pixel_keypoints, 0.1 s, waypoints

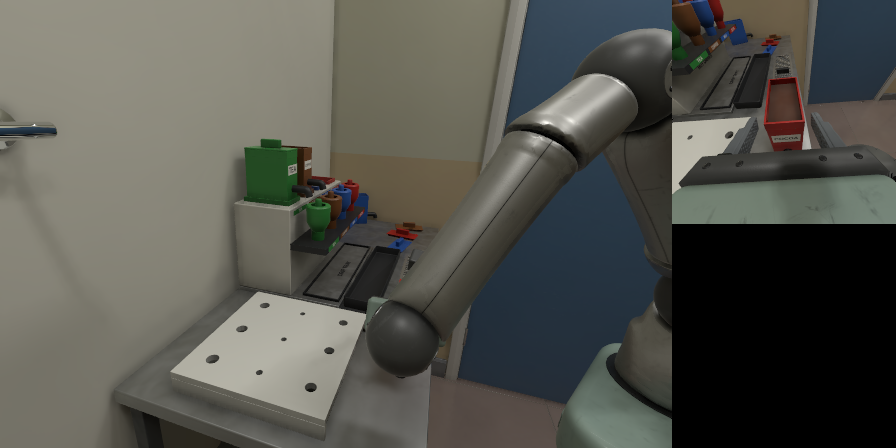R 126 152 562, 25 14 96, 96 12 -26, 76. Base. Camera 437, 3 -95 -31

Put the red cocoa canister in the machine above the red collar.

R567645541544623532598638532 B500500500
